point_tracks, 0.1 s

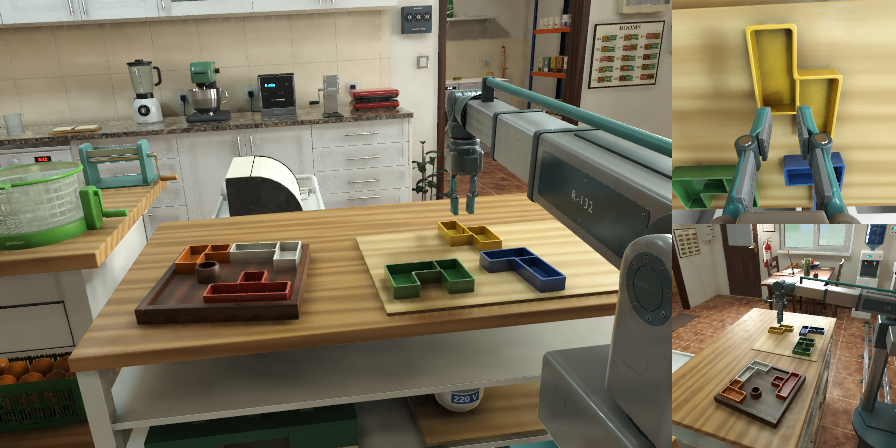R 290 -39 1162, 5 94 33, 99 -8 8, 24. Base. Camera 453, -5 -94 -33
0: (463.3, 154.5, 1.122)
1: (452.0, 206.8, 1.160)
2: (470.7, 205.3, 1.164)
base: (0.000, 0.000, 0.000)

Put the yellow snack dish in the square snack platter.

0: (469.9, 156.6, 1.125)
1: (458.7, 208.6, 1.164)
2: (477.3, 207.1, 1.167)
